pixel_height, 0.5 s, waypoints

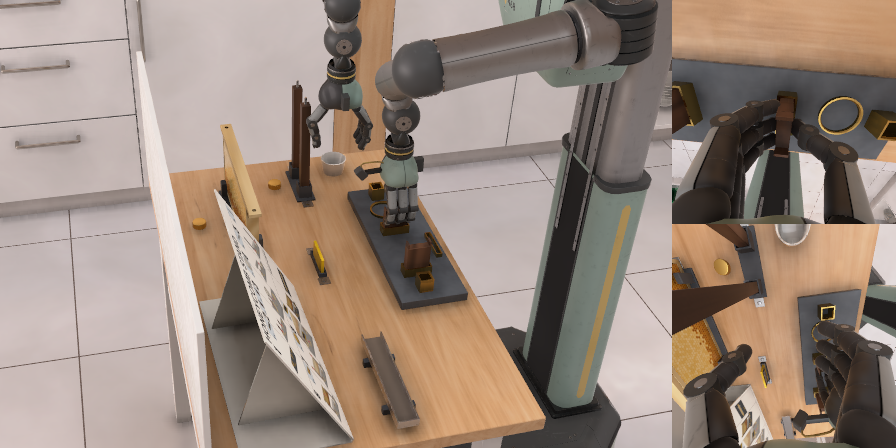R 41 1082 1800, 0 100 0, 98 0 21, 75, tips 0 -47 145, 23 46 147, 0 46 147, -23 46 147. L 167 1197 1689, 2 100 -5, -26 6 96, 10, tips 0 15 144, 23 -13 146, 0 -13 146, -23 -13 146. Base. Camera 1266, 2 59 81, 100 -3 0

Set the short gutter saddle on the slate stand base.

R337138184500500500500t500500500i500501500m500500500r500500500 L395214066500500500490t500498499i500502499m500502499r500501500 B500500500
